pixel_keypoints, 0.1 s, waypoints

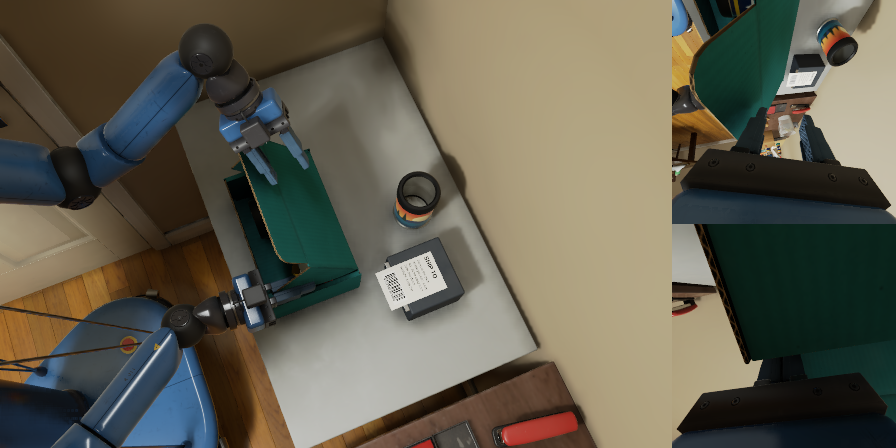R -52 105 1184, 93 -31 21, -36 -89 28, 7. L -78 -91 1060, 46 67 59, 88 -43 -20, 47. Base. Camera 1301, 0 -31 -95

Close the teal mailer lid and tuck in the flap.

R405620500472595501468579500 L406330503465401503429429503 B500500500
